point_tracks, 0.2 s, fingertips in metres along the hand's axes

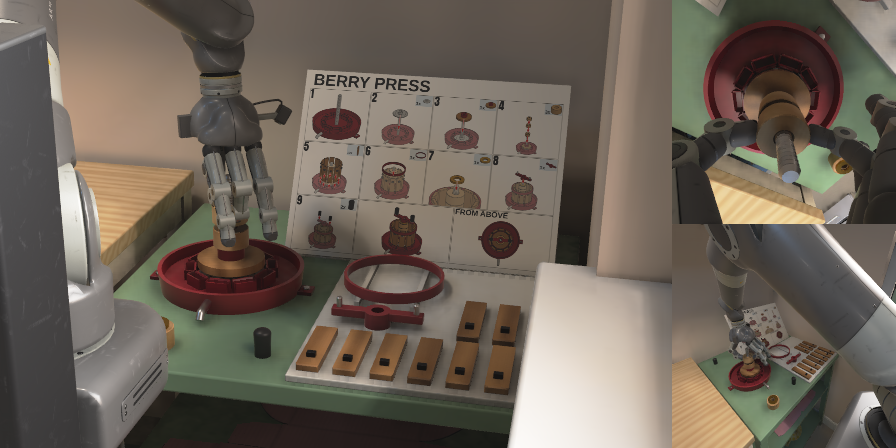R -154 -14 1624, 4 96 27, 37 24 -90, 45, tips 0 -36 159, 30 95 176, 0 32 161, -30 94 176. Base. Camera 683, 1 -93 -36
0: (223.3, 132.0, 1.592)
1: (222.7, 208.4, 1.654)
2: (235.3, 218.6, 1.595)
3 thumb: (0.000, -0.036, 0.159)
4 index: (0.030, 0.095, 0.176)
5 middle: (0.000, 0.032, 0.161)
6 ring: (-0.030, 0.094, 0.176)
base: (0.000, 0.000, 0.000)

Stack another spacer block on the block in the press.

0: (223.4, 138.2, 1.595)
1: (224.3, 215.3, 1.650)
2: (233.9, 223.4, 1.605)
3 thumb: (0.000, -0.030, 0.157)
4 index: (0.030, 0.094, 0.176)
5 middle: (0.000, 0.021, 0.157)
